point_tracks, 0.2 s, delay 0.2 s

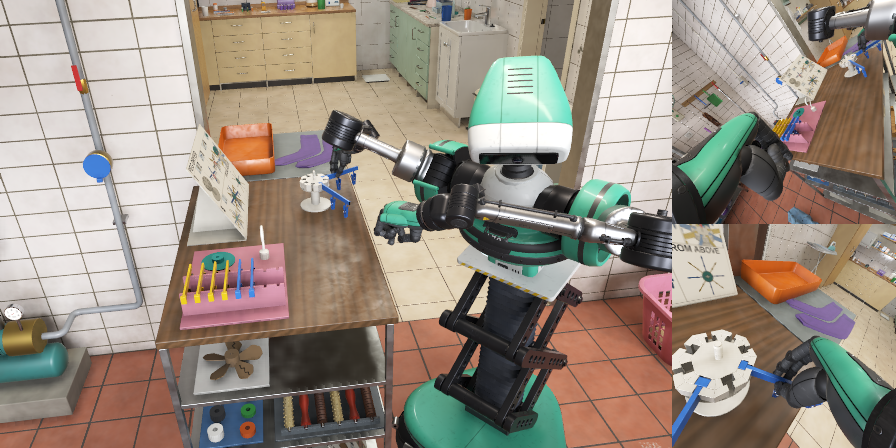R 2 -184 1968, -22 89 40, -50 -46 74, 0, tips 14 39 124, 24 53 125, 5 55 125, -10 43 56, -22 42 51. L 118 36 1148, -23 70 68, 70 60 -38, 0, tips 21 -44 80, 17 -48 124, 6 -44 74, -10 -40 66, -22 -39 60. Base. Camera 907, -4 -87 -49
0: (343.0, 141.0, 1.920)
1: (336.9, 173.4, 1.960)
2: (334.1, 171.3, 1.975)
3: (0.014, 0.039, 0.124)
4: (0.024, 0.053, 0.125)
5: (0.005, 0.055, 0.125)
6: (-0.010, 0.043, 0.056)
7: (-0.022, 0.042, 0.051)
10: (408.7, 198.7, 1.066)
11: (394.2, 242.9, 1.144)
12: (387.2, 237.1, 1.151)
13: (0.021, -0.044, 0.080)
14: (0.017, -0.048, 0.124)
15: (0.006, -0.044, 0.074)
16: (-0.010, -0.040, 0.066)
17: (-0.022, -0.039, 0.060)
base: (0.000, 0.000, 0.000)

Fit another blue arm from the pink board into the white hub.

0: (347.7, 145.5, 1.879)
1: (339.7, 177.3, 1.930)
2: (338.9, 174.8, 1.946)
3: (0.018, 0.064, 0.113)
4: (0.021, 0.040, 0.119)
5: (0.005, 0.042, 0.118)
6: (-0.011, 0.042, 0.056)
7: (-0.021, 0.042, 0.052)
10: (408.8, 198.8, 1.066)
11: (394.2, 242.9, 1.144)
12: (387.2, 237.1, 1.151)
15: (0.006, -0.043, 0.074)
